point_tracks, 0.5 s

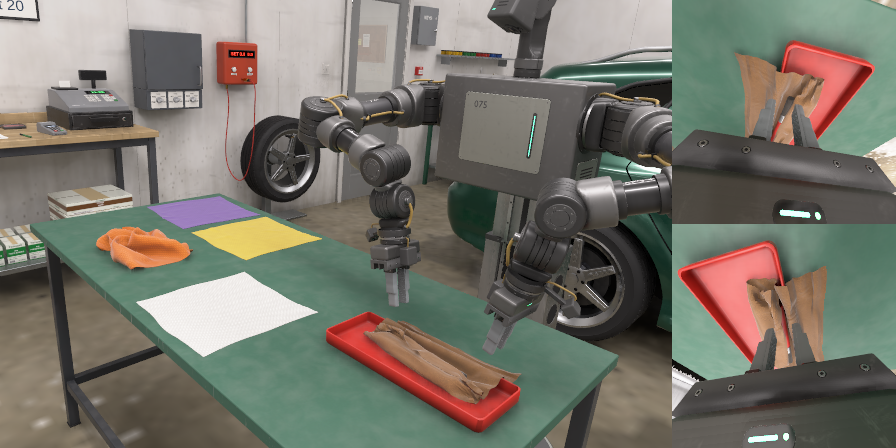R 134 159 1116, 8 99 10, 72 -13 68, 23. L 291 220 961, -24 87 43, -72 14 -68, 25. Base. Camera 1389, 5 -95 -31
0: (394.0, 242.1, 1.104)
1: (391.2, 300.1, 1.102)
2: (404.2, 295.5, 1.131)
10: (519.6, 289.2, 0.910)
11: (487.6, 346.3, 0.946)
12: (500.0, 339.2, 0.976)
base: (0.000, 0.000, 0.000)

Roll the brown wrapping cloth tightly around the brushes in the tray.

0: (378.7, 245.8, 1.077)
1: (377.9, 305.0, 1.078)
2: (391.7, 299.2, 1.107)
10: (505.4, 295.4, 0.883)
11: (474.0, 353.0, 0.924)
12: (487.4, 344.6, 0.953)
